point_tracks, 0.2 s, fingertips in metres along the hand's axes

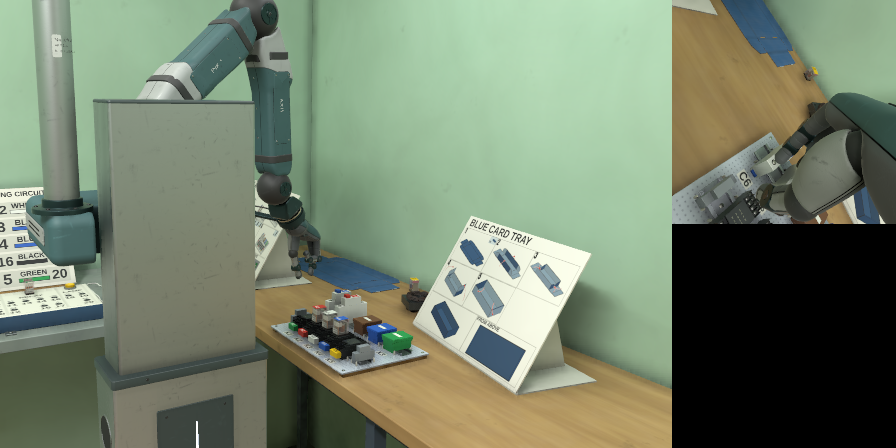R -72 111 1606, 0 99 14, 63 -11 77, 14, tips 15 26 124, 15 67 125, 6 43 74. Base. Camera 556, 2 -98 -19
0: (303.5, 219.8, 1.589)
1: (299.2, 271.8, 1.593)
2: (308.9, 269.3, 1.619)
3 thumb: (0.015, 0.026, 0.124)
4 index: (0.015, 0.067, 0.125)
5 middle: (0.006, 0.043, 0.074)
base: (0.000, 0.000, 0.000)

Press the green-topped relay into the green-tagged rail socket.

0: (291.2, 209.8, 1.643)
1: (286.1, 260.2, 1.646)
2: (295.7, 257.6, 1.678)
3 thumb: (0.015, 0.023, 0.125)
4 index: (0.016, 0.070, 0.126)
